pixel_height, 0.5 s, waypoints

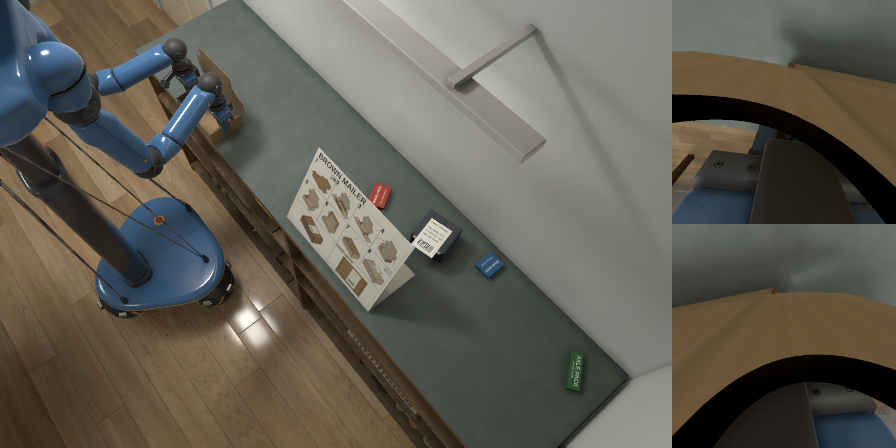R -426 1527 1157, 0 100 0, 64 0 -77, 9. L -560 1536 1316, 1 100 -1, 64 -1 -77, 25. Base. Camera 1574, -2 89 45, 100 2 0

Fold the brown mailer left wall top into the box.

R224127046500500500491 L191091056513500512498 B500500500
